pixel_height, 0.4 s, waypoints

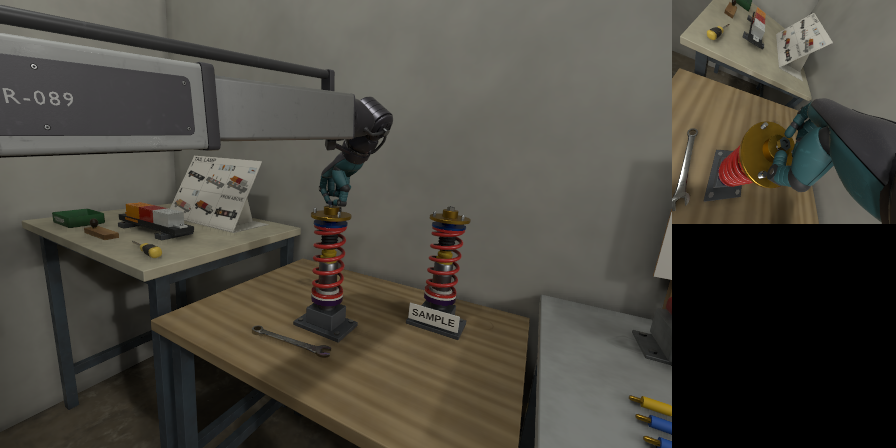R -1 135 795, 0 100 0, -51 0 86, 8, tips 18 28 104, 18 67 105, 6 36 86, -8 31 75, -18 32 68. Camera 454, 1 22 98, 100 -5 0

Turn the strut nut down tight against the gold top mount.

R331205320500500500493t500505500i500495499m500501501r500501503l500500502
